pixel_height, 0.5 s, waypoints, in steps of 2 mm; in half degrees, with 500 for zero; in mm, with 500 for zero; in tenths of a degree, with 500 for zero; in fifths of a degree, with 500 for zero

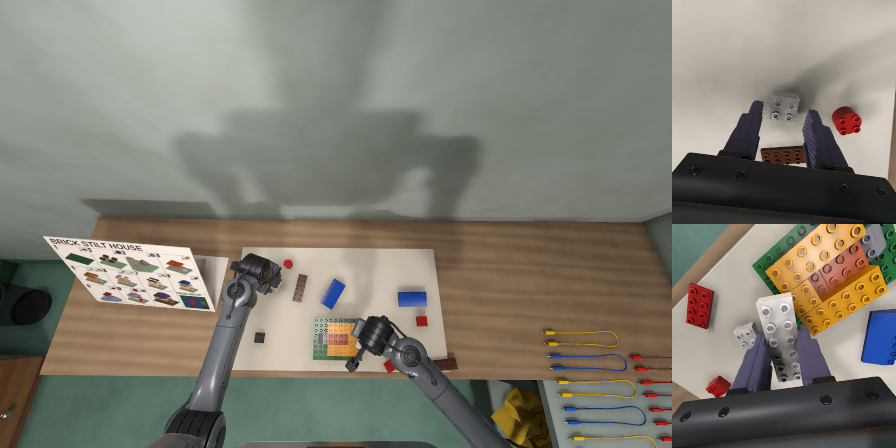R 93 865 -10, 1 100 0, -89 0 45, 31. L -216 909 153, 0 100 0, 46 0 89, 46. Base. Head 0 68. Camera 1766, 0 93 37, 100 0 0

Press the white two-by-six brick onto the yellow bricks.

R353339449500450500469 L272281428 B500500500 E500500
